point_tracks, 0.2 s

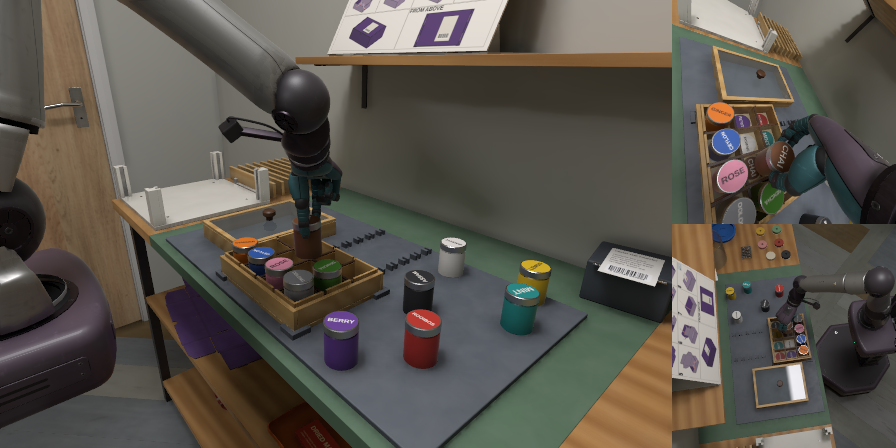R -47 -2 699, 1 93 37, 10 -37 92, 41, tips 15 18 124, 24 74 125, 6 73 125, -10 43 56, -22 42 51. Base. Camera 394, -1 -93 -37
0: (304.2, 151.0, 0.654)
1: (304.0, 228.9, 0.671)
2: (309.8, 215.4, 0.727)
3: (0.015, 0.018, 0.124)
4: (0.024, 0.074, 0.125)
5: (0.006, 0.073, 0.125)
6: (-0.010, 0.043, 0.056)
7: (-0.022, 0.042, 0.051)
base: (0.000, 0.000, 0.000)

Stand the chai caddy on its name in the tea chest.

0: (303.6, 157.0, 0.658)
1: (304.0, 232.6, 0.681)
2: (308.4, 222.1, 0.724)
3: (0.015, 0.033, 0.122)
4: (0.023, 0.067, 0.124)
5: (0.006, 0.066, 0.124)
7: (-0.021, 0.042, 0.051)
